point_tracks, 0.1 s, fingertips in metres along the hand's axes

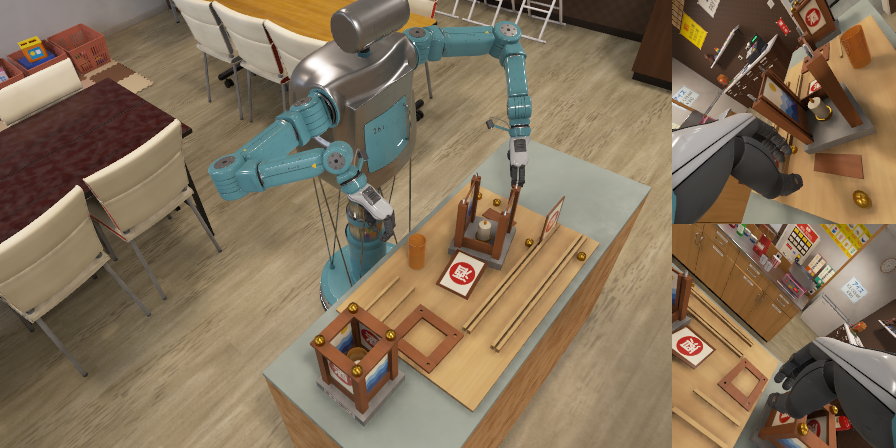R 110 17 1273, 10 68 72, 72 45 -52, 16, tips 15 31 124, 21 63 126, 4 62 125. L 569 -144 1621, 15 70 70, 6 -71 70, 30, tips 15 -24 124, 22 -69 125, 4 -69 125. Base. Camera 2101, -10 -68 -73
0: (376.9, 195.0, 1.187)
1: (373.2, 226.4, 1.283)
2: (384.3, 233.0, 1.264)
3 thumb: (0.015, 0.031, 0.124)
4 index: (0.021, 0.063, 0.126)
5 middle: (0.004, 0.062, 0.125)
10: (517.0, 147.7, 1.537)
11: (511.8, 172.8, 1.638)
12: (514.7, 183.0, 1.603)
13 thumb: (0.015, -0.024, 0.124)
14 index: (0.022, -0.069, 0.125)
15 middle: (0.004, -0.069, 0.125)
base: (0.000, 0.000, 0.000)

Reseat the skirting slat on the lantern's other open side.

5 middle: (0.004, 0.063, 0.125)
10: (511.0, 161.4, 1.559)
11: (503.8, 185.6, 1.661)
12: (509.1, 195.7, 1.625)
13 thumb: (0.015, -0.025, 0.124)
15 middle: (0.004, -0.069, 0.126)
